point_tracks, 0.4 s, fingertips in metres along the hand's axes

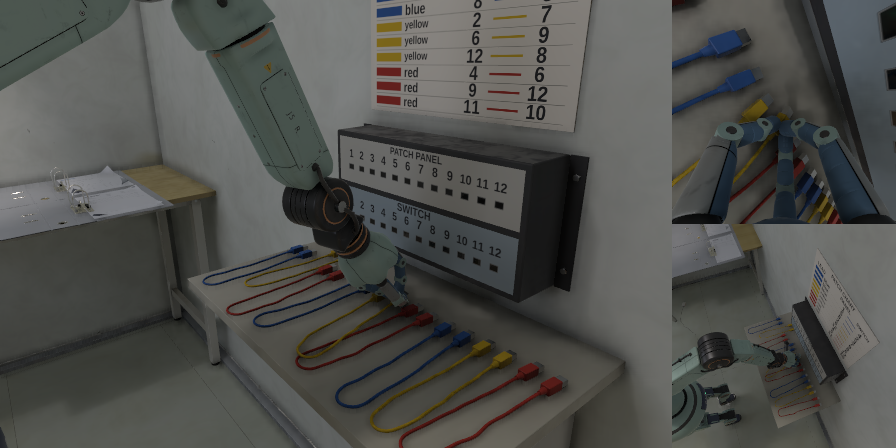R 103 115 828, 51 57 64, 84 -19 -50, 2, tips 0 -13 146, 2 1 143, -9 8 145. Base. Camera 414, -3 -94 -34
0: (362.2, 252.7, 0.751)
1: (389.9, 291.4, 0.834)
2: (401.8, 289.8, 0.823)
3 thumb: (0.000, -0.013, 0.146)
4 index: (0.002, 0.001, 0.143)
5 middle: (-0.009, 0.008, 0.145)
base: (0.000, 0.000, 0.000)

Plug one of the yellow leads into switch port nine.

0: (362.6, 254.2, 0.754)
1: (385.7, 293.2, 0.840)
2: (406.7, 290.5, 0.821)
3 thumb: (0.000, -0.020, 0.147)
4 index: (0.017, 0.010, 0.146)
5 middle: (-0.018, 0.010, 0.147)
